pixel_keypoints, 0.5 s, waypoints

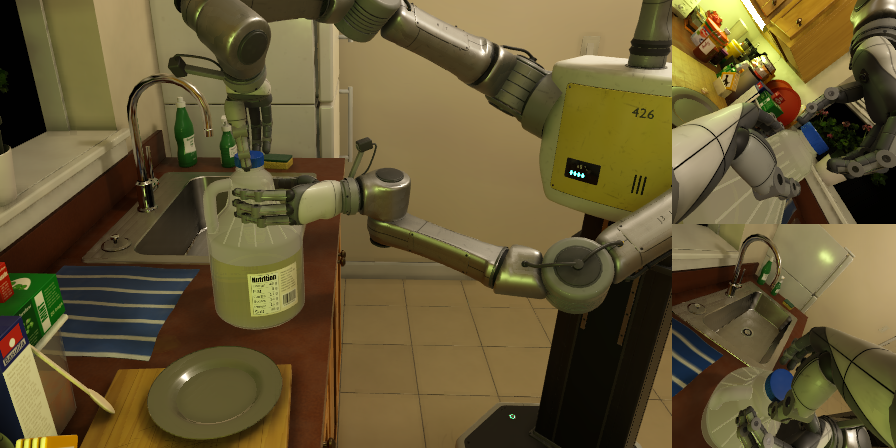R -150 -117 908, 1 91 42, 0 -42 91, 61, tips 12 12 134, 25 89 136, 7 89 136, -11 90 131. L -139 -61 929, -92 -16 36, 39 -39 83, 73, tips 12 -9 134, 25 -97 135, 7 -100 136, -11 -103 131. Camera 576, -1 -91 -42

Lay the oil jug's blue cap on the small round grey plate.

R403290501405410499414386504t500500500i500500500m500500500r500500500 L480462505429436499406459513t503457490i498530496m500517499r499507501
